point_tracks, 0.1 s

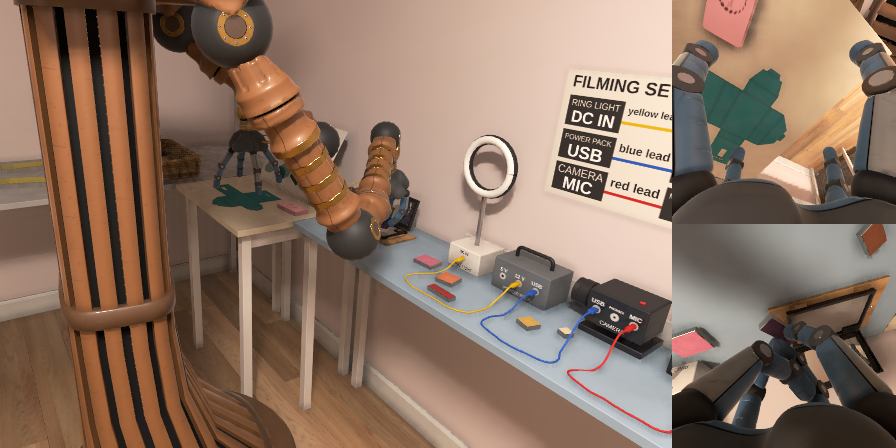R 152 -12 1520, 7 78 63, 35 -61 71, 0, tips 0 32 117, 13 0 181, 0 -6 152, -13 0 181. L -302 -149 1746, -5 93 35, 44 34 -83, 195, tips 0 110 179, 110 0 179, 0 -110 179, -110 0 179. Camera 599, 5 -93 -35
0: (385.1, 186.1, 1.445)
1: (384.5, 220.9, 1.513)
2: (386.4, 216.9, 1.527)
3: (0.000, 0.032, 0.117)
4: (0.013, 0.000, 0.181)
5: (0.000, -0.006, 0.152)
6: (-0.013, 0.000, 0.181)
10: (247.4, 145.5, 1.703)
11: (257.4, 188.7, 1.656)
12: (238.9, 172.0, 1.835)
13: (0.000, 0.110, 0.179)
14: (0.110, 0.000, 0.179)
15: (0.000, -0.110, 0.179)
16: (-0.110, 0.000, 0.179)

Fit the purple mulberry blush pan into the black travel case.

0: (383.3, 184.4, 1.461)
1: (384.5, 219.2, 1.527)
2: (387.4, 215.3, 1.540)
3: (0.000, 0.033, 0.118)
4: (0.007, 0.000, 0.177)
5: (0.000, -0.010, 0.149)
6: (-0.007, 0.000, 0.177)
10: (247.4, 145.5, 1.703)
11: (257.4, 188.6, 1.656)
12: (238.9, 172.0, 1.835)
